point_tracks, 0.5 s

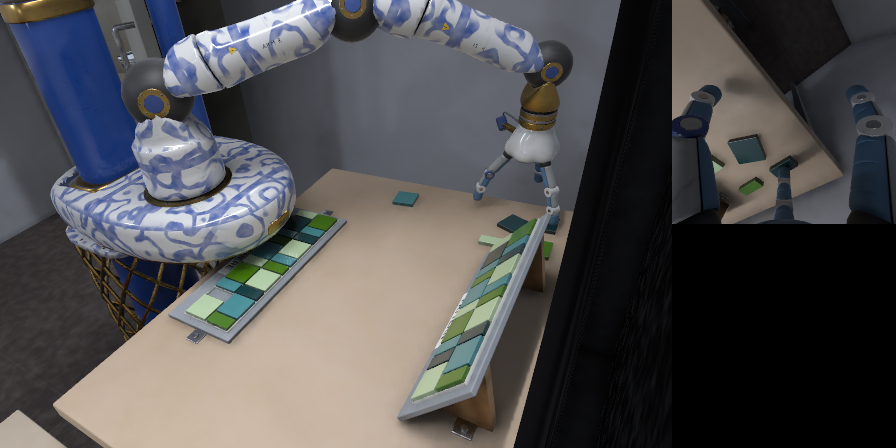R 359 -55 908, 8 80 60, 98 3 -18, 142, tips 0 -82 146, 71 41 147, -72 41 147. Base. Camera 523, -12 -83 -55
0: (532.5, 137.9, 0.836)
1: (478.2, 193.4, 0.922)
2: (567.0, 195.4, 0.893)
3: (0.000, -0.082, 0.146)
4: (0.071, 0.041, 0.147)
5: (-0.072, 0.041, 0.147)
base: (0.000, 0.000, 0.000)

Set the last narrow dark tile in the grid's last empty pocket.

0: (532.9, 127.4, 0.828)
1: (477.8, 184.1, 0.914)
2: (567.2, 186.1, 0.886)
5: (-0.071, 0.040, 0.147)
